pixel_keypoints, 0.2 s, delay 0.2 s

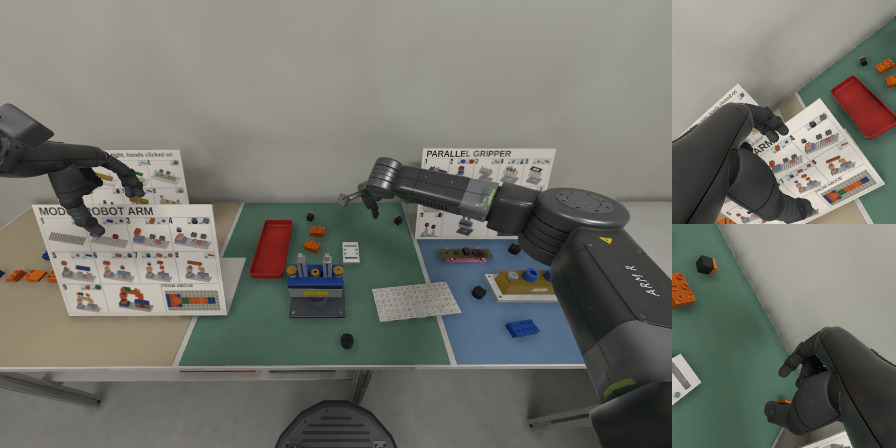R 109 -43 730, 26 62 75, -32 -67 67, 18, tips 15 24 125, 16 70 126, 6 43 74, -10 40 66, -22 39 60. L -358 -26 388, 0 71 71, 0 71 -71, 76, tips 15 -1 124, 24 -92 125, 6 -92 125, -10 -40 66, -22 -39 59. Base. Head 0 45. Camera 1471, 0 -71 -71

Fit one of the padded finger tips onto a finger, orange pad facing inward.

R543433557553476557546465553t500500500i500500500m500500500r500500500l500500500 L220368504259507498299447507t500501500i500499500m500500500r500500499l500500500 B500500500 E500500
